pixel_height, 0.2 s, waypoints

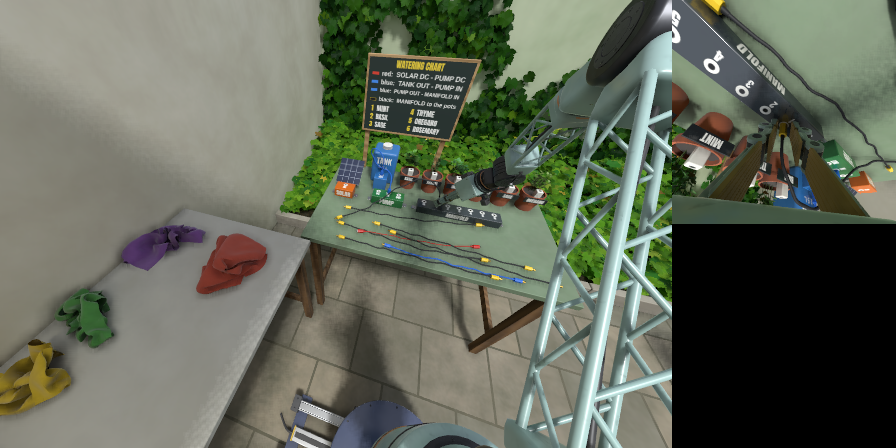R 507 710 819, -22 84 50, -91 0 -41, 26. Base. Camera 782, 0 73 69, 100 0 0

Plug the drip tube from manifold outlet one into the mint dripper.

R447196130491511503500 B500499500
